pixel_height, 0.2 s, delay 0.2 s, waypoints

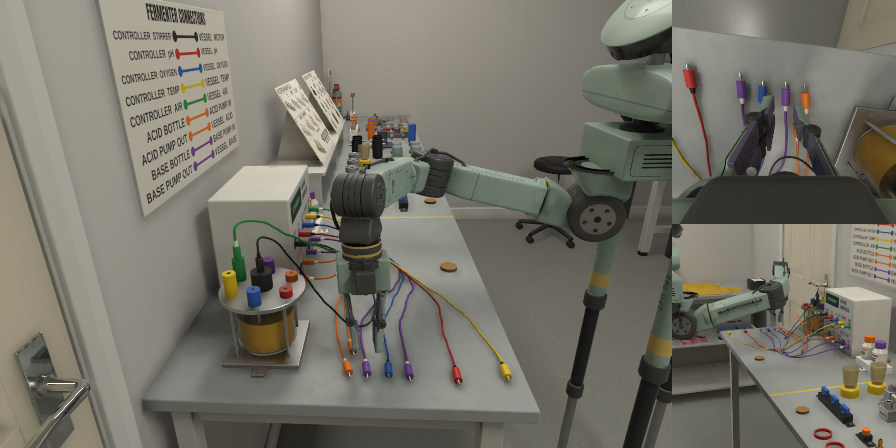R 33 464 635, 3 99 -10, -100 2 -3, 24. Base. Camera 528, -1 37 93, 100 4 0

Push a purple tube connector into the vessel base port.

R365339058499500501500 B500500500
